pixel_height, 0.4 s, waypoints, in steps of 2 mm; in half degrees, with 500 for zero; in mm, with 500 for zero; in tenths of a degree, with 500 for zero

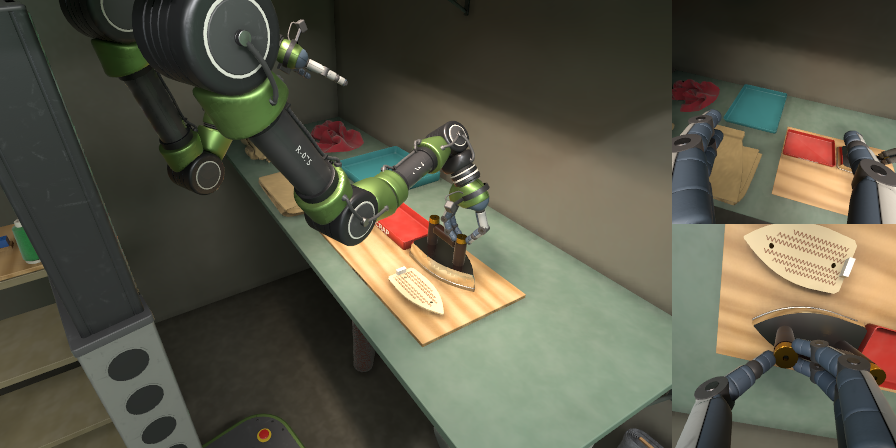R 280 605 850, 0 100 0, -74 0 67, 16, tips 0 -17 145, 12 17 146, -12 16 146. L -44 287 1140, 65 58 50, 61 -1 -79, 126, tips 0 75 145, 12 -74 147, -12 -74 147. Base. Camera 1646, -2 55 84, 100 4 0

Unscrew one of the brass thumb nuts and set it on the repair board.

R462234521500383500485t500507498i500492498m500493498 L323075679500500500500 B500500500
